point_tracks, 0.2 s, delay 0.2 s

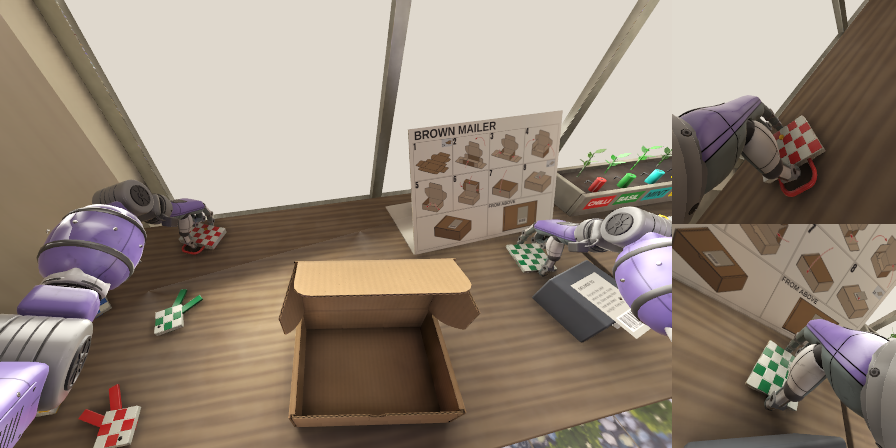R 485 77 655, 0 71 71, -8 -71 70, 54, tips 15 0 125, 15 93 126, 6 45 63, -10 42 56. L -355 26 704, 0 70 71, -26 69 -68, 40, tips 15 -9 124, 15 -85 125, 6 -44 68, -10 -40 60. Base. Head -1 45. Camera 531, 0 -71 -71
0: (560.2, 219.5, 0.570)
1: (540.3, 266.5, 0.629)
2: (522.5, 242.9, 0.681)
3: (0.015, 0.000, 0.125)
4: (0.015, 0.093, 0.126)
5: (0.006, 0.045, 0.063)
6: (-0.010, 0.042, 0.056)
10: (182.7, 197.8, 0.619)
11: (194.1, 241.0, 0.684)
12: (207.8, 224.8, 0.725)
13: (0.015, -0.009, 0.124)
14: (0.015, -0.085, 0.125)
15: (0.006, -0.044, 0.068)
16: (-0.010, -0.040, 0.060)
base: (0.000, 0.000, 0.000)
head: (-0.010, 0.783)

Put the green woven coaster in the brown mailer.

0: (563.1, 216.1, 0.563)
1: (540.7, 261.3, 0.628)
2: (526.3, 242.7, 0.669)
3: (0.015, 0.011, 0.126)
4: (0.015, 0.082, 0.127)
6: (-0.011, 0.042, 0.056)
10: (180.7, 193.2, 0.610)
11: (194.3, 235.3, 0.680)
12: (204.8, 223.2, 0.711)
13: (0.015, -0.022, 0.123)
14: (0.016, -0.072, 0.125)
15: (0.006, -0.044, 0.063)
16: (-0.010, -0.041, 0.057)
